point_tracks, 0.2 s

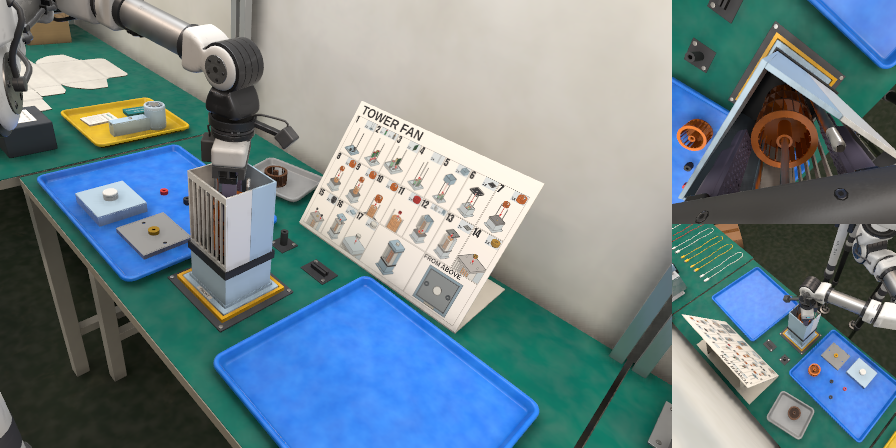R -170 -36 776, -13 82 56, 6 57 -82, 66. Base. Camera 607, 13 -82 -56
0: (231.8, 133.2, 0.708)
1: (234.5, 187.4, 0.811)
2: (228.1, 215.6, 0.740)
base: (0.000, 0.000, 0.000)

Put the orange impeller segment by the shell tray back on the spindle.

0: (231.6, 132.4, 0.707)
1: (234.4, 186.0, 0.812)
2: (227.7, 215.8, 0.737)
